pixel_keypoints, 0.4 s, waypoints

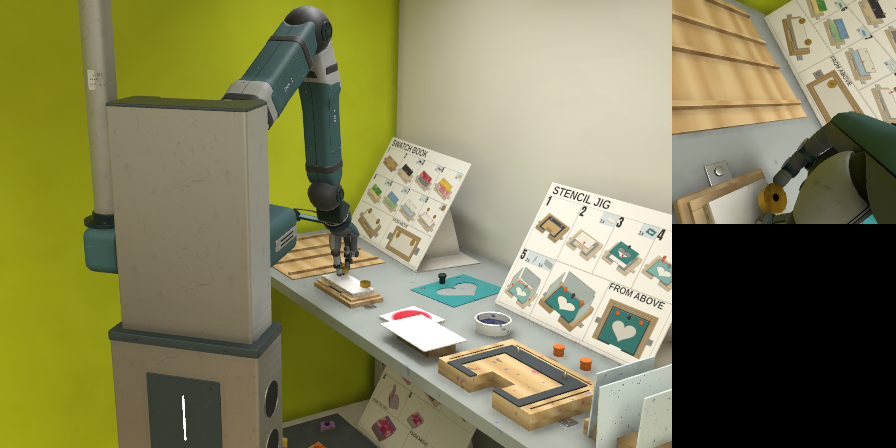R 19 103 1987, 0 96 28, 49 -24 84, 16, tips 14 24 124, 17 66 125, 6 44 70. Base. Camera 683, 0 -96 -27

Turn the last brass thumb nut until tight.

R507491500504565503510561497t487510500i514491500m500500500 B500500501
